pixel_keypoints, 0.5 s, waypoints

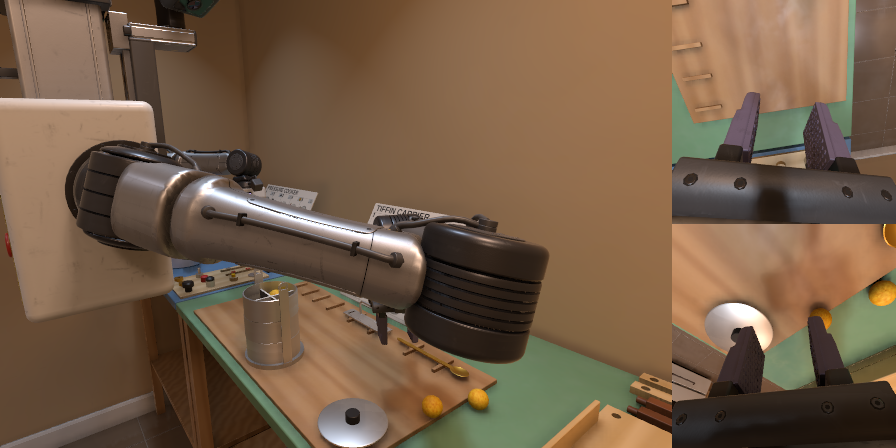R 108 190 699, 3 98 20, 100 -4 7, 42. L -232 7 1085, 12 99 -9, -95 9 -29, 42. Base. Camera 1331, -3 -98 -21

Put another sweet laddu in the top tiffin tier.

R604621377583732380621726383 L410438500 B500500500
